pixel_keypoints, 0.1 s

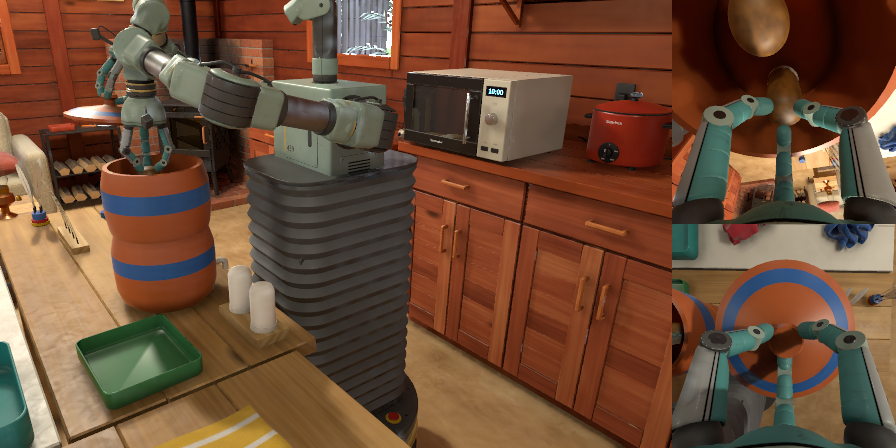R -565 -322 1288, -43 90 -2, -20 -8 98, 28, tips 0 -21 145, 21 13 146, -17 11 145. L -415 -132 1138, -6 91 40, -60 29 -75, 28, tips 0 20 145, 20 -10 145, -21 -12 147. Base. Camera 579, 0 -94 -35

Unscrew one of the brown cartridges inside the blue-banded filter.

R296242500274305505276307494t500524487i458479465m540481466 L308334501310418504315411499t500498500i493502499m507504497 B500500500
